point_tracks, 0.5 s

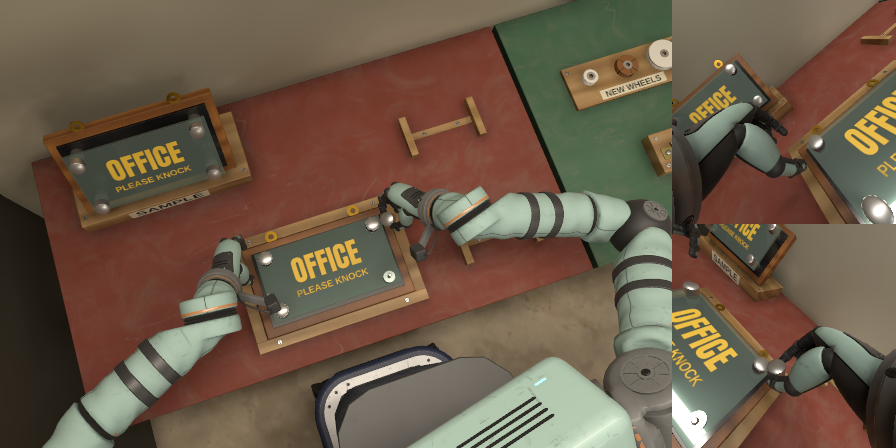R 92 -11 1094, -22 41 89, -55 -80 23, 10, tips 13 23 104, 13 55 105, 6 37 55. L -151 64 1061, 19 18 97, 24 95 -22, 27, tips 13 -12 104, 13 -67 106, 5 -37 62. Base. Camera 1163, 2 -23 -97
0: (410.8, 184.3, 0.988)
1: (393.2, 223.4, 1.091)
2: (383.3, 209.7, 1.098)
3: (0.013, 0.023, 0.104)
4: (0.013, 0.055, 0.105)
5: (0.006, 0.037, 0.055)
10: (219.1, 251.3, 0.945)
11: (248.0, 274.8, 1.055)
12: (242.2, 247.7, 1.066)
13: (0.013, -0.012, 0.104)
14: (0.013, -0.067, 0.106)
15: (0.005, -0.037, 0.062)
base: (0.000, 0.000, 0.000)

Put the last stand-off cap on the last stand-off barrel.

0: (432.8, 210.3, 1.000)
1: (395.7, 254.2, 1.080)
2: (388.4, 245.1, 1.084)
3: (0.013, 0.030, 0.103)
4: (0.014, 0.048, 0.103)
5: (0.005, 0.037, 0.055)
10: (219.0, 251.4, 0.945)
11: (248.0, 274.7, 1.055)
12: (242.2, 247.8, 1.066)
